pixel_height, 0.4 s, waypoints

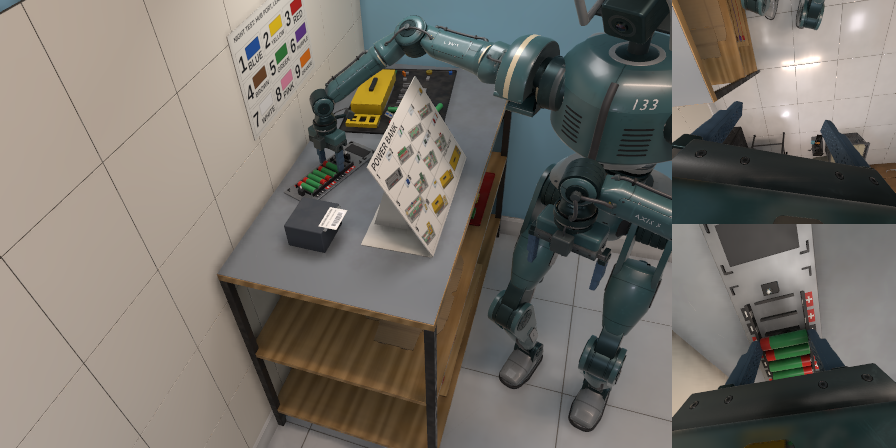R -142 1007 1358, 0 100 0, 74 0 -67, 64. L 323 821 706, 0 100 0, 75 0 -66, 110. Base. Camera 1044, -9 68 73, 99 13 0

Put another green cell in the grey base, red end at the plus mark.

R331163033500500500514
